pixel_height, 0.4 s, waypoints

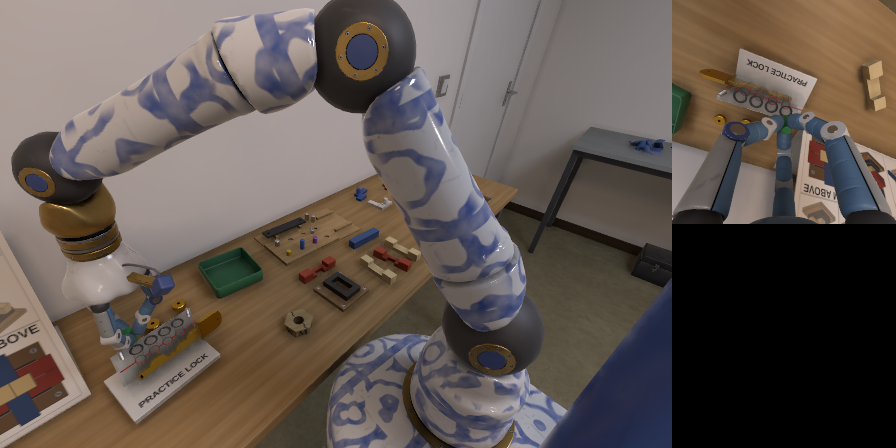R -277 404 324, 1 100 0, -73 0 -68, 7, tips 0 -9 146, 10 7 146, -11 6 146. Base. Camera 529, 3 54 84, 100 -5 0

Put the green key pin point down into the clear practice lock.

R129331122500500500493t500508496i487494493m513494493 B500500500
